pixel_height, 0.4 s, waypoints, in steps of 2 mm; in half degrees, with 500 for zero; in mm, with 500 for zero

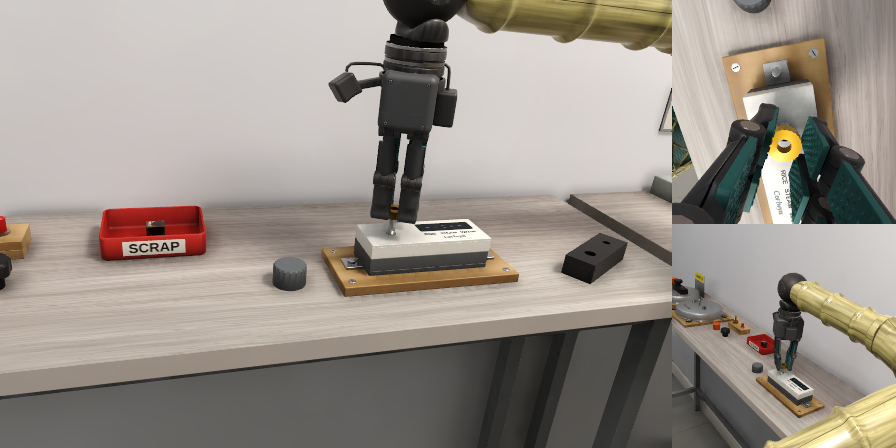R 87 240 625, -1 100 0, 19 0 98, 21. Camera 1183, 3 40 91, 100 -7 0

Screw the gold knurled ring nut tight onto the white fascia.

R393216461500500500480
